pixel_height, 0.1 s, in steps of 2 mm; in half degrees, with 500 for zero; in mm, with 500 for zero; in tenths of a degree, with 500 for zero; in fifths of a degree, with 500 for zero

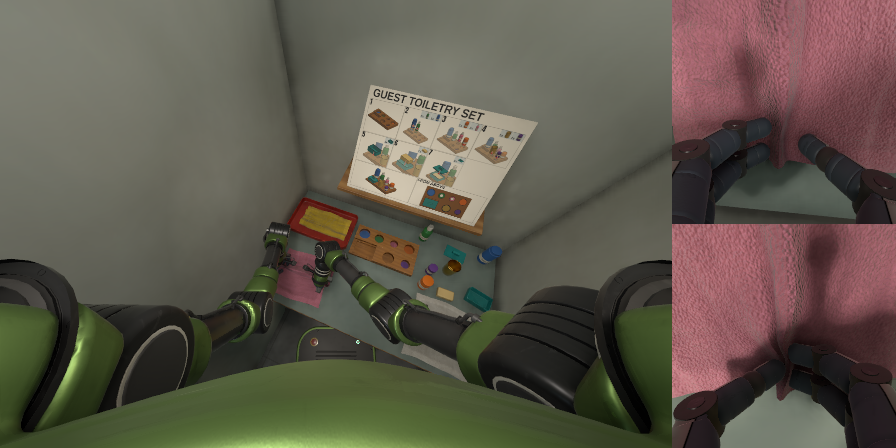R -56 993 264, 1 100 3, 38 -3 92, 0, tips 0 -8 142, 12 11 145, -12 9 144. L -240 987 339, 1 100 3, -38 4 -92, 22, tips 0 20 146, 12 -19 147, -12 -18 147. Base. Head 0 60. Camera 1810, 0 87 50, 100 0 0

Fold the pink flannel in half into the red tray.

R322282408500500500499t500519489i500482492m500483492 L282266412501500499506t500503500i500496500m500497500 E501500
